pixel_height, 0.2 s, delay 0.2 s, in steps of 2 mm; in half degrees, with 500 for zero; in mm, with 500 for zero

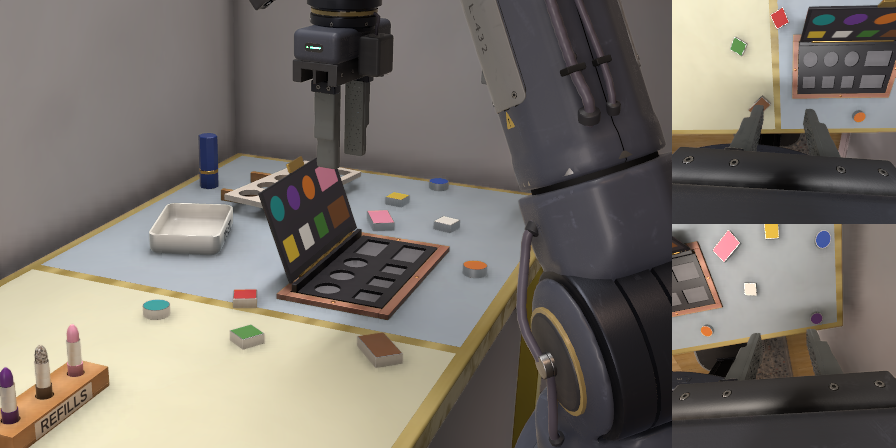R 209 263 1292, 0 100 0, 48 0 88, 49. L 10 277 974, 0 100 -1, 48 1 88, 44. Camera 1259, 1 34 94, 100 -2 0

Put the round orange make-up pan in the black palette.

R522118464501495499495 L409182465501495500500
